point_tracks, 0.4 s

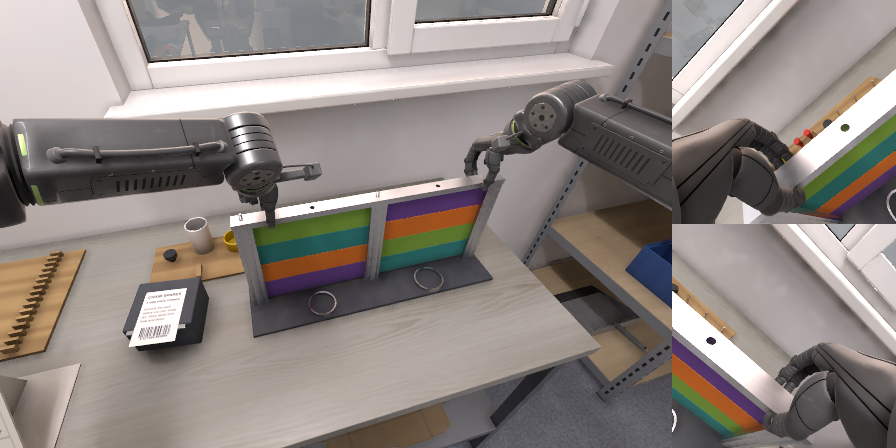R 285 -91 655, 0 76 65, -27 -63 73, 27, tips 12 17 105, 20 56 105, 5 56 105, -8 36 47, -18 35 42. L -116 -16 572, 1 75 66, 27 63 -73, 27, tips 12 -18 105, 19 -57 106, 6 -57 105, -9 -36 47, -18 -35 42. Base. Head -15 41. Camera 603, 0 -75 -66
0: (496.1, 120.4, 0.577)
1: (483.9, 184.1, 0.638)
2: (470.2, 171.9, 0.672)
3: (0.012, 0.017, 0.105)
4: (0.020, 0.056, 0.105)
5: (0.005, 0.056, 0.105)
6: (-0.008, 0.036, 0.047)
7: (-0.018, 0.035, 0.042)
10: (257.3, 152.4, 0.493)
11: (270.5, 222.0, 0.555)
12: (267.2, 205.8, 0.588)
13: (0.012, -0.018, 0.105)
14: (0.019, -0.057, 0.106)
15: (0.006, -0.057, 0.105)
16: (-0.009, -0.036, 0.047)
17: (-0.018, -0.035, 0.042)
base: (0.000, 0.000, 0.000)
head: (-0.260, 0.722)

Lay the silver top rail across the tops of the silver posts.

0: (500.2, 107.3, 0.559)
1: (489.7, 176.2, 0.615)
2: (470.8, 160.2, 0.660)
3: (0.012, 0.011, 0.105)
4: (0.020, 0.066, 0.105)
5: (0.005, 0.065, 0.105)
6: (-0.008, 0.034, 0.051)
7: (-0.018, 0.034, 0.045)
10: (255.6, 140.2, 0.480)
11: (269.9, 215.8, 0.536)
12: (265.4, 194.3, 0.581)
13: (0.012, -0.011, 0.105)
14: (0.019, -0.065, 0.106)
15: (0.006, -0.066, 0.105)
16: (-0.009, -0.034, 0.050)
17: (-0.018, -0.034, 0.045)
head: (-0.258, 0.722)
